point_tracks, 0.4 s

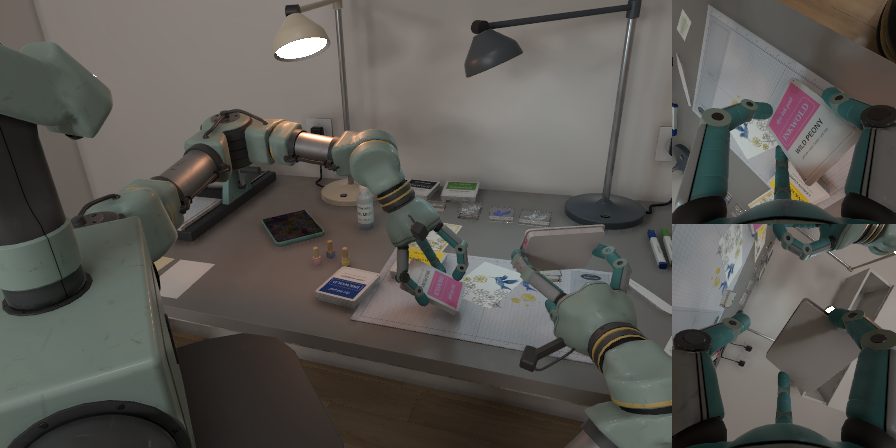R 305 71 723, -3 -42 91, -7 -91 -42, 100, tips 0 -51 147, 54 32 146, -53 31 146. L 184 93 888, 52 84 14, -74 53 -42, 75, tips 0 55 146, 20 -12 142, -48 -32 146. Camera 1309, -8 -90 -43
0: (598.9, 325.7, 0.614)
1: (551.6, 310.6, 0.749)
2: (561.2, 235.0, 0.698)
3: (0.000, -0.051, 0.147)
4: (0.054, 0.032, 0.146)
5: (-0.053, 0.031, 0.146)
10: (408.4, 217.9, 0.870)
11: (424.9, 294.1, 0.868)
12: (461.5, 262.3, 0.907)
13: (0.000, 0.055, 0.146)
14: (0.020, -0.012, 0.142)
15: (-0.048, -0.032, 0.146)

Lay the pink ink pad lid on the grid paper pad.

0: (598.9, 325.7, 0.614)
1: (552.2, 306.0, 0.745)
2: (560.6, 240.1, 0.702)
4: (-0.001, 0.023, 0.133)
5: (0.001, 0.023, 0.133)
10: (413.1, 238.4, 0.882)
11: (429.9, 310.9, 0.887)
12: (461.4, 284.3, 0.917)
13: (0.001, 0.036, 0.144)
15: (-0.026, -0.004, 0.141)
